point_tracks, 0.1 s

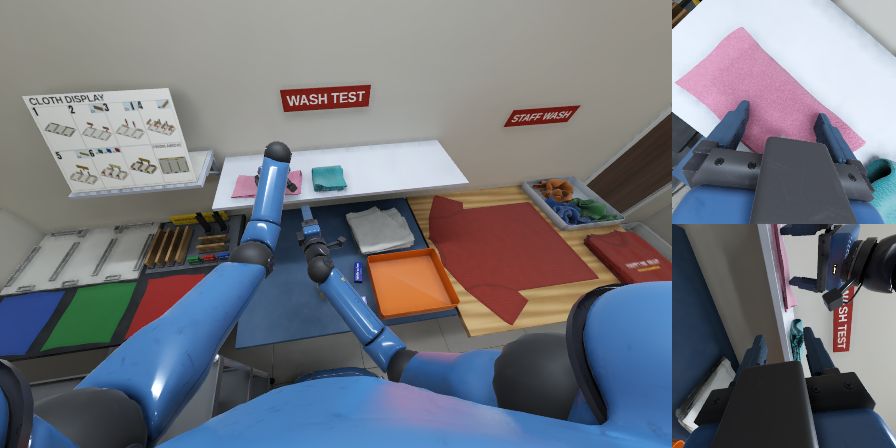R -101 -28 772, -27 -69 67, -3 -69 -72, 54. L -247 -168 858, -35 15 92, 79 -48 38, 94. Base. Head -6 52. Camera 1761, 0 -62 -79
0: (312.7, 240.9, 0.691)
1: (307.1, 222.4, 0.798)
2: (304.3, 207.0, 0.745)
10: (273.5, 167.3, 0.747)
11: (283.5, 173.2, 0.879)
12: (256.7, 185.3, 0.836)
base: (0.000, 0.000, 0.000)
head: (-0.106, 0.906)

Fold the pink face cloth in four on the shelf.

0: (312.8, 240.9, 0.690)
1: (307.1, 222.4, 0.798)
2: (304.4, 207.0, 0.745)
10: (274.1, 168.3, 0.750)
11: (283.9, 174.0, 0.883)
12: (257.3, 186.1, 0.840)
head: (-0.105, 0.908)
